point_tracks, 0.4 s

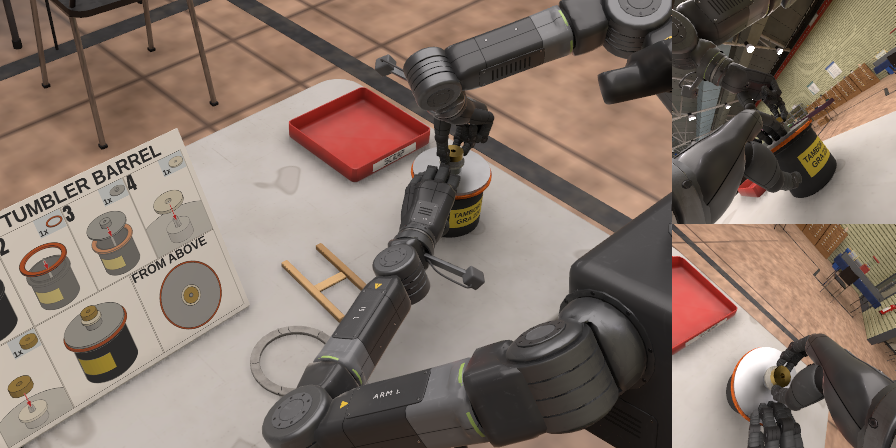R 194 -120 1537, -1 76 65, 65 -49 58, 27, tips 15 25 124, 24 68 125, 6 67 125, -10 41 57, -22 41 52. L 181 -31 1524, 25 -4 97, -22 97 10, 60, tips 15 -9 125, 21 -84 125, 4 -85 125, -12 -85 122, -27 -87 109. Base. Camera 1062, 1 -75 -66
0: (459.3, 88.8, 1.459)
1: (443.9, 156.7, 1.524)
2: (460.4, 144.1, 1.551)
3: (0.015, 0.025, 0.124)
4: (0.024, 0.068, 0.125)
5: (0.006, 0.067, 0.125)
6: (-0.010, 0.041, 0.057)
7: (-0.022, 0.041, 0.052)
10: (434.3, 205.7, 1.408)
11: (439.4, 227.7, 1.528)
12: (450.6, 180.1, 1.520)
13: (0.015, -0.009, 0.125)
14: (0.021, -0.084, 0.125)
15: (0.004, -0.085, 0.125)
16: (-0.012, -0.085, 0.122)
17: (-0.027, -0.087, 0.109)
base: (0.000, 0.000, 0.000)

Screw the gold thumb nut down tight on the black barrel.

0: (458.6, 89.0, 1.460)
1: (442.5, 156.2, 1.527)
2: (460.9, 144.9, 1.551)
5: (0.006, 0.069, 0.125)
7: (-0.022, 0.041, 0.053)
10: (433.1, 211.6, 1.422)
11: (438.9, 232.4, 1.540)
12: (447.6, 194.0, 1.537)
14: (0.022, -0.075, 0.125)
15: (0.005, -0.057, 0.118)
16: (-0.012, -0.085, 0.121)
